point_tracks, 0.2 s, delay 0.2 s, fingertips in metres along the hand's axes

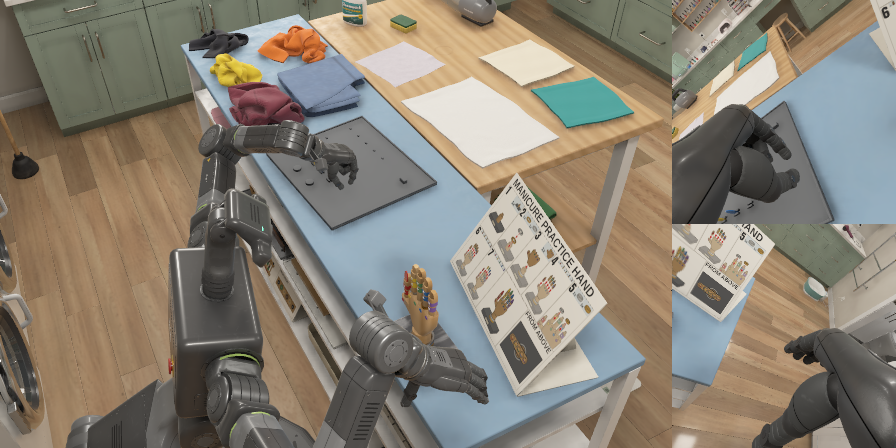R 173 278 1121, 6 73 68, 97 -20 14, 96, tips 15 -12 123, 21 106 124, 4 106 125, -13 107 122, -28 104 102. L 25 -107 1758, 16 69 71, -85 46 -25, 4, tips 15 -33 125, 15 -61 126, 6 -44 74, -10 -41 66, -22 -39 59. Base. Camera 1296, -5 -73 -68
0: (443.5, 347.5, 1.039)
1: (406.0, 399.8, 1.113)
2: (472.8, 383.2, 1.128)
3 thumb: (0.015, -0.012, 0.123)
4 index: (0.021, 0.106, 0.124)
5 middle: (0.004, 0.106, 0.125)
6 ring: (-0.013, 0.107, 0.122)
7 little: (-0.028, 0.104, 0.102)
10: (337.1, 145.9, 1.673)
11: (340.6, 183.6, 1.755)
12: (348.7, 179.4, 1.761)
13 thumb: (0.015, -0.033, 0.125)
14 index: (0.015, -0.061, 0.126)
15 middle: (0.006, -0.044, 0.074)
16 ring: (-0.010, -0.041, 0.066)
17 little: (-0.022, -0.039, 0.059)
base: (0.000, 0.000, 0.000)

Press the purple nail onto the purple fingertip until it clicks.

0: (443.5, 347.5, 1.039)
1: (406.0, 399.8, 1.113)
2: (472.8, 383.3, 1.129)
10: (324.5, 130.4, 1.756)
11: (328.3, 167.0, 1.838)
12: (335.8, 163.1, 1.844)
14 index: (0.015, -0.061, 0.125)
15 middle: (0.006, -0.043, 0.073)
16 ring: (-0.010, -0.041, 0.065)
17 little: (-0.022, -0.039, 0.060)
